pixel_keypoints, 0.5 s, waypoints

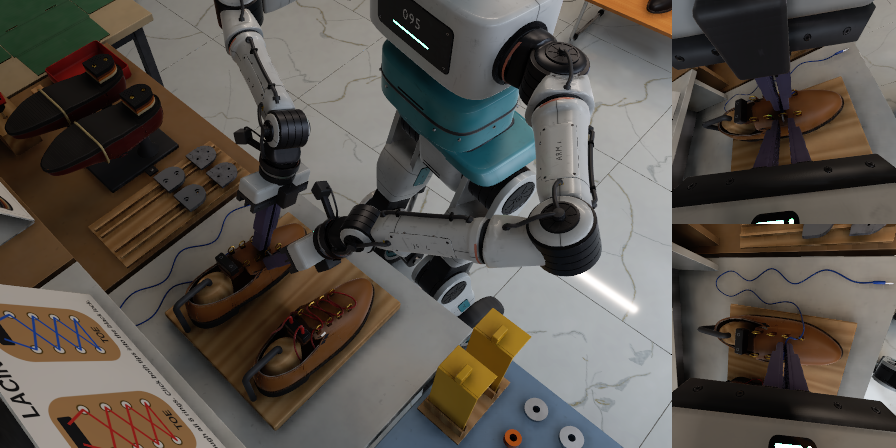R -141 32 1160, -24 72 65, 67 -36 65, 4. L -115 68 1152, -61 23 76, 67 -36 65, 15. Base. Camera 1071, -4 -57 -82

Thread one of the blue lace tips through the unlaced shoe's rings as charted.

R436454502422529501430524498 L475532501445546501432557501 B500500500
